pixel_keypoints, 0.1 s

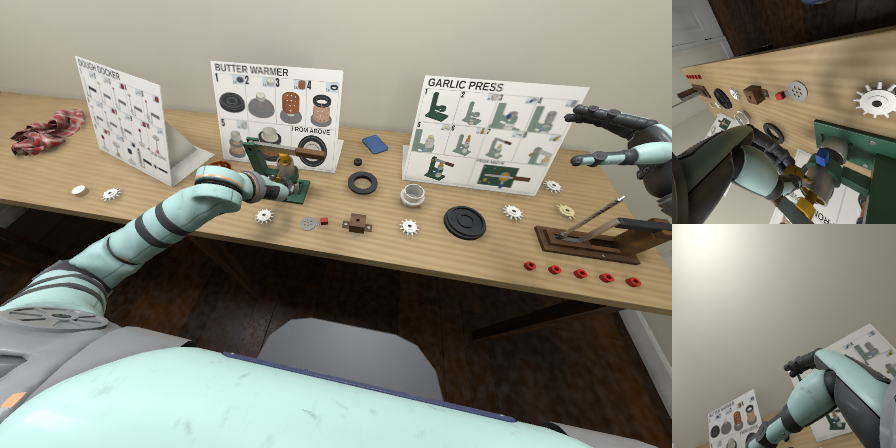R 331 -120 304, -89 -30 33, 42 -81 41, 81, tips 13 -10 103, 18 89 104, 3 90 105. L -148 -112 575, -13 -55 82, -86 -34 -37, 10, tips 13 -27 105, 18 -51 106, 4 -48 105. Base. Camera 1457, -1 -56 -83

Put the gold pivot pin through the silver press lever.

R862392500742405500741333500 L425470514429426501436432497t502486496i499511496m500503499 B500500500
